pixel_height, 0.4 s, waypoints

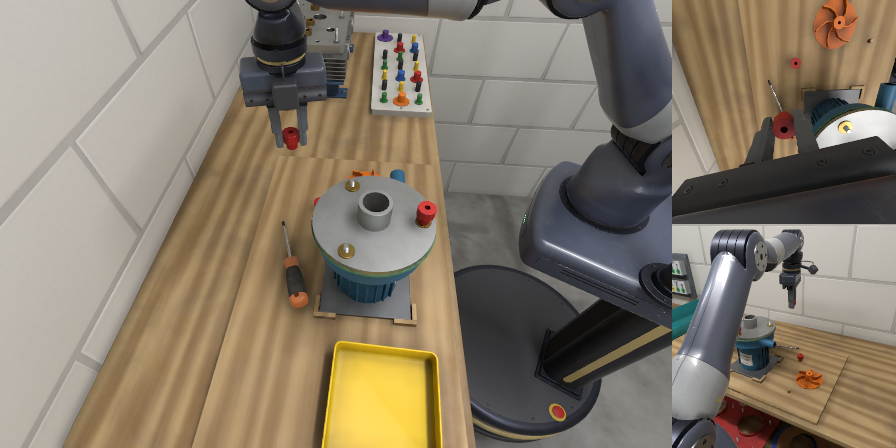R -72 348 450, 0 100 0, 99 0 15, 26. Base. Camera 596, 0 78 62, 100 0 0

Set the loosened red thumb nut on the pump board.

R280137203500584501474 B500500500
